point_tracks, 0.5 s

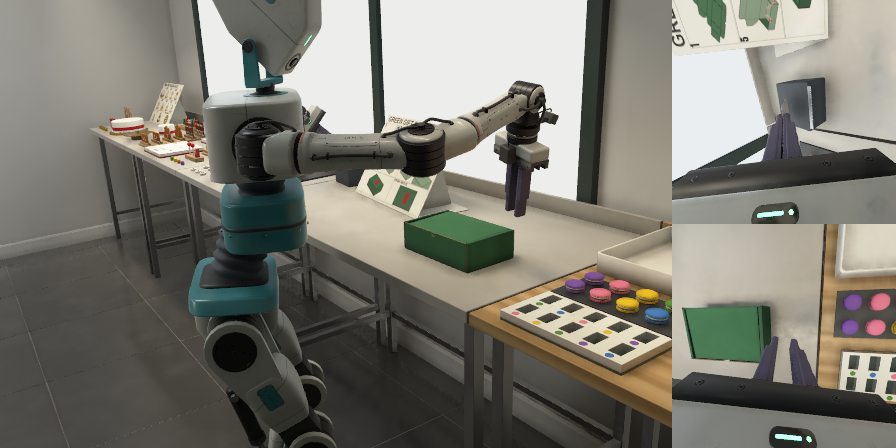R 406 -36 1424, 6 87 49, 39 43 -81, 22. L 6 -298 2350, 72 48 49, -55 84 -2, 0. Base. Camera 582, -6 -95 -30
0: (519.0, 158.2, 1.366)
1: (508.7, 203.2, 1.441)
2: (520.3, 210.8, 1.407)
10: (312.8, 125.3, 2.291)
11: (335.1, 145.6, 2.350)
12: (338.1, 141.1, 2.350)
base: (0.000, 0.000, 0.000)

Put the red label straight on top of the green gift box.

0: (518.9, 158.2, 1.366)
1: (508.7, 203.2, 1.442)
2: (520.3, 210.8, 1.407)
10: (316.4, 117.0, 2.188)
11: (338.1, 139.9, 2.248)
12: (341.4, 135.4, 2.249)
